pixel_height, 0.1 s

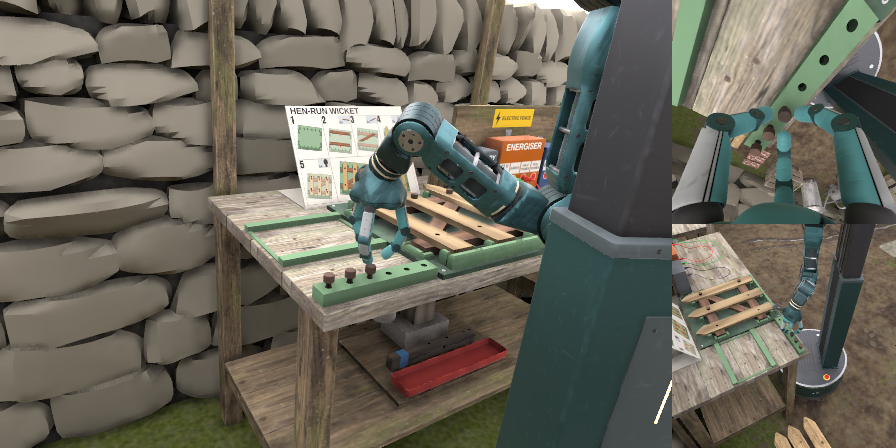R 87 323 740, 0 100 1, 59 1 -81, 30, tips 0 -23 152, 20 12 152, -20 12 153. Base. Camera 388, 2 35 94, 100 -6 0

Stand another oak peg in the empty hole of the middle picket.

R371252063499499500500t500500500i500500500m500500500 B500500500
